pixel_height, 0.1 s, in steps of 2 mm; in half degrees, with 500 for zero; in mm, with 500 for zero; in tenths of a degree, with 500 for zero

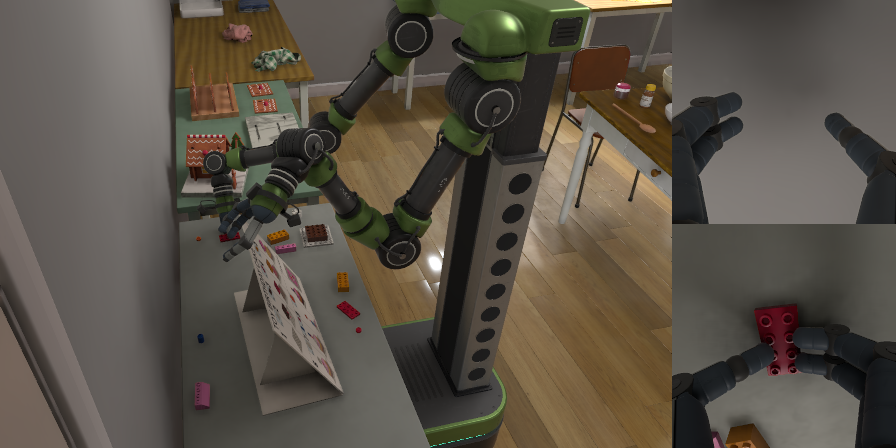R -338 1095 1434, 0 100 0, -30 0 95, 15, tips 0 -16 130, 12 15 131, -12 15 131. L -208 684 877, -69 71 -16, 17 -6 -98, 70, tips 0 44 145, 12 -43 146, -12 -43 146. Base. Camera 1843, 0 59 81, 100 0 0

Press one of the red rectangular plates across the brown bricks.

R229234375500500500486t500516489i500488493m500487492 L228240579500500500501t500500500i500500500m500500500 B500500500
